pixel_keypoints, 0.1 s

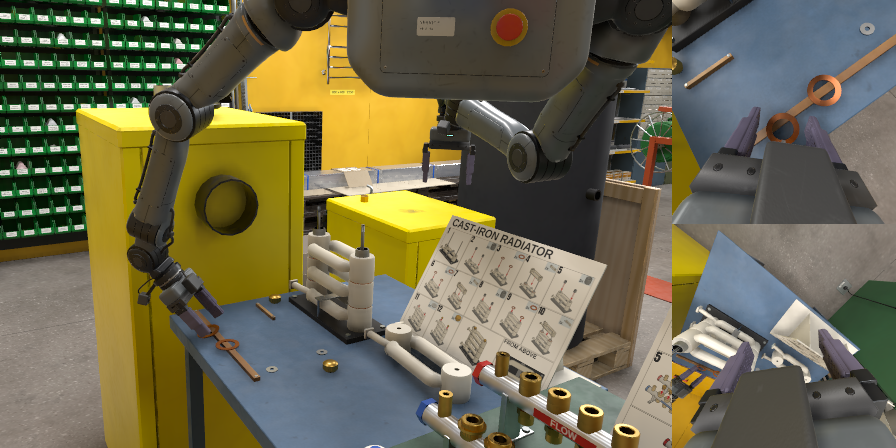R 273 -113 1468, -2 97 26, 98 7 -17, 94. L -289 222 1364, 61 76 23, -22 44 -87, 66. Base. Camera 608, 3 -97 -26

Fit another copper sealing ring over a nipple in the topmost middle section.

R613357500 L339590501366665502381632502 B500500500
